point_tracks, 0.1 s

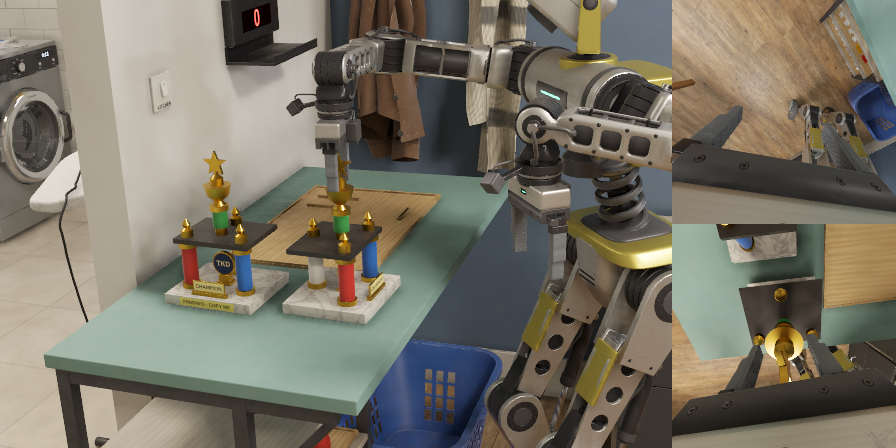R 5 -83 1853, 5 94 34, 27 -34 90, 62. L 302 49 1490, 5 94 34, -26 -31 91, 110. Base. Camera 793, -5 -94 -34
0: (334.0, 115.8, 1.813)
1: (331.4, 185.3, 1.816)
2: (343.3, 172.2, 1.890)
10: (537.7, 179.4, 1.450)
11: (517.5, 241.4, 1.550)
12: (556.4, 271.3, 1.431)
base: (0.000, 0.000, 0.000)

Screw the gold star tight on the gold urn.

0: (334.1, 115.8, 1.813)
1: (335.7, 185.3, 1.815)
2: (339.2, 172.2, 1.892)
10: (537.9, 179.3, 1.450)
11: (517.6, 241.3, 1.550)
12: (556.6, 271.2, 1.431)
